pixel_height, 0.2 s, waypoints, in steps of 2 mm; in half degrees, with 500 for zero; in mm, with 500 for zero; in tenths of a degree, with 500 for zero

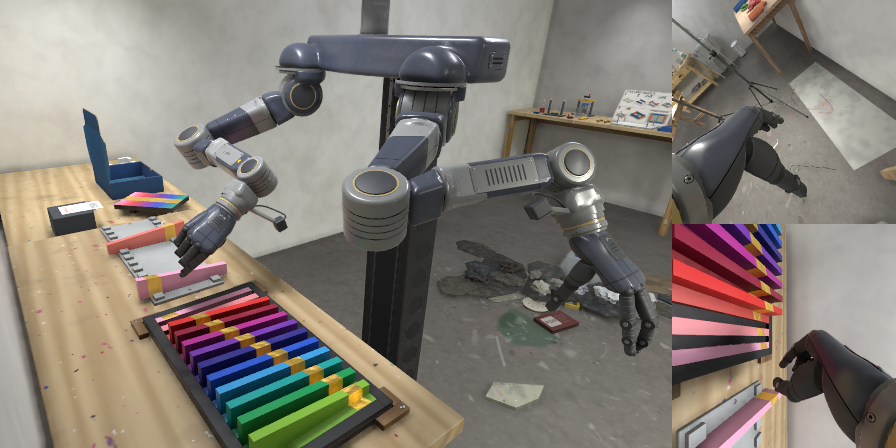R -289 428 774, -62 78 3, -11 -5 -99, 7, tips 15 31 124, 16 63 125, 7 43 73, -10 40 64, -21 39 58. L 392 372 535, -6 100 1, -60 -4 80, 96, tips 15 12 123, 21 -106 124, 4 -106 125, -13 -107 122, -28 -104 102. Base. Camera 1371, 1 38 92, 100 -3 0

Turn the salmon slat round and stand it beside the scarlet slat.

R177259472500539496501t500500500i500500500m500500501r500500502l500500501 L589323500500500500500 B500500500
